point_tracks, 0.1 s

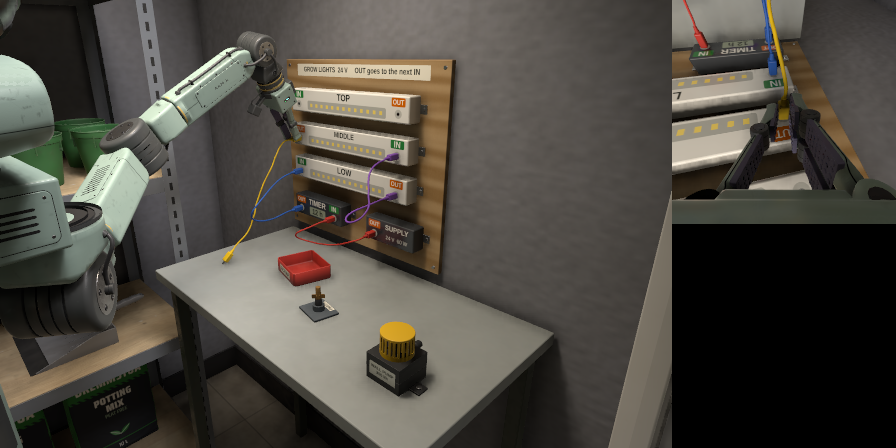R -115 -244 1228, 26 61 75, -68 -43 59, 13. Base. Camera 1323, -2 -94 -35
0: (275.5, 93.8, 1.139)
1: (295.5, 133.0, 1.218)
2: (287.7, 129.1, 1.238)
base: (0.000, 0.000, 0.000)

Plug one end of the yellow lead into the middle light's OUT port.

0: (274.8, 93.7, 1.137)
1: (293.6, 131.9, 1.220)
2: (288.9, 129.5, 1.232)
